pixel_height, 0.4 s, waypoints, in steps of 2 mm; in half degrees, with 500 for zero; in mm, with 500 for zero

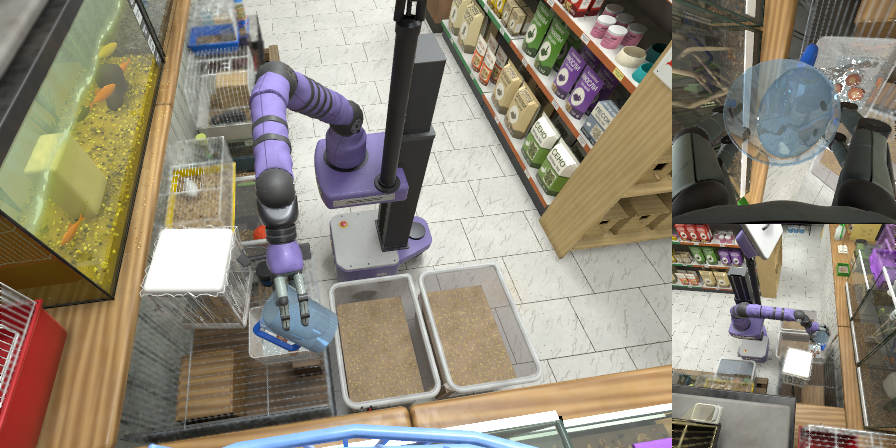R -111 732 287, 7 74 -67, -30 65 70, 88, tips 19 -54 146, 18 51 147, -18 48 147, -18 -51 147. Camera 1828, -2 83 56, 100 2 0

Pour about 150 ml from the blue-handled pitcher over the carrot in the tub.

R290308549498500496485t500526499i500458492m500459491r500540493
